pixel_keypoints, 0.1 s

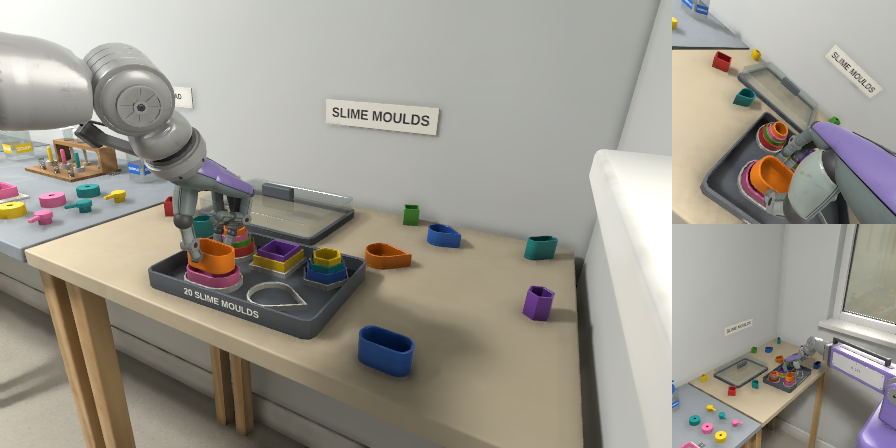R -166 27 542, -5 93 37, 43 -31 85, 36, tips 15 19 122, 24 70 123, 6 70 123, -8 30 72, -18 31 64. Base. Camera 293, 3 -93 -37

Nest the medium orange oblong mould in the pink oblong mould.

R374408509367545521388530497t500508498i500496500m500498499r500499497l501500499 B500500500
